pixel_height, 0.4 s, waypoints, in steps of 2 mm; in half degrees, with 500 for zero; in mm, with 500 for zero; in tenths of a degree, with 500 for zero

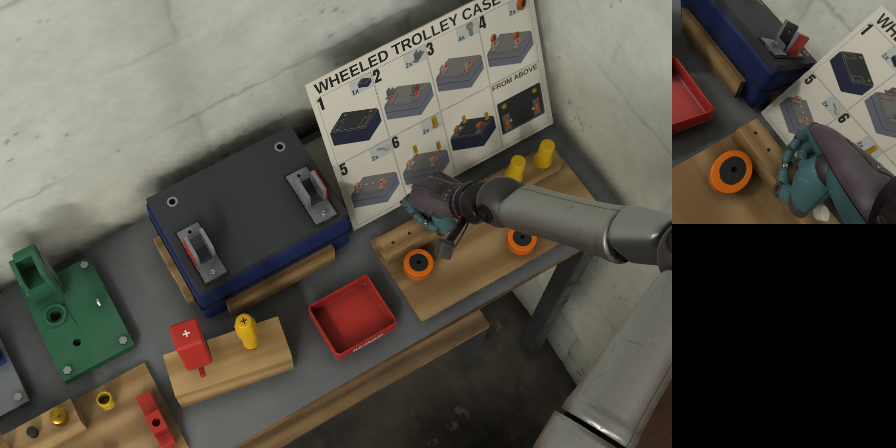R 133 1533 709, 0 100 0, -77 0 64, 0, tips 17 35 106, 19 56 107, 6 44 71, -10 40 63, -21 39 57. Base. Camera 2330, -1 91 42, 100 1 0

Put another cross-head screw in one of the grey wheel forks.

R425220403500500500500t500501499i500500500m500500500r500500500l500500501 B499500500
